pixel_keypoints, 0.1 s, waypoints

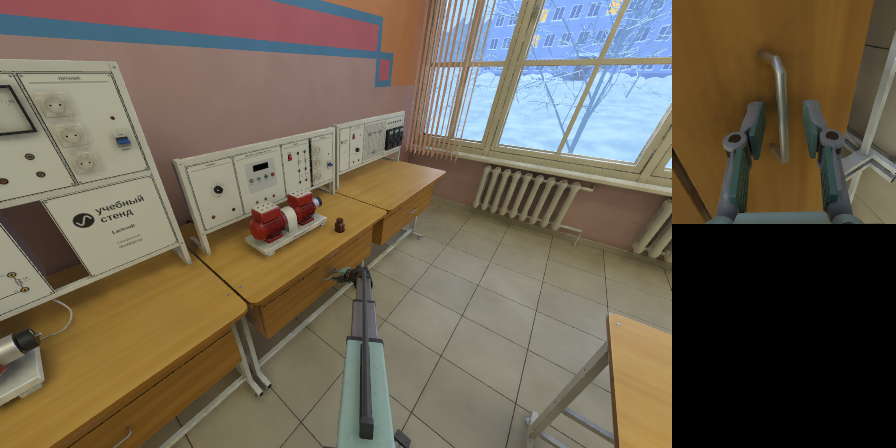R -17 282 1386, -65 14 75, 38 91 17, 34. Camera 1064, 0 -86 -51

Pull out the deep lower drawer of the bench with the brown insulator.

R511575500495572502497577498
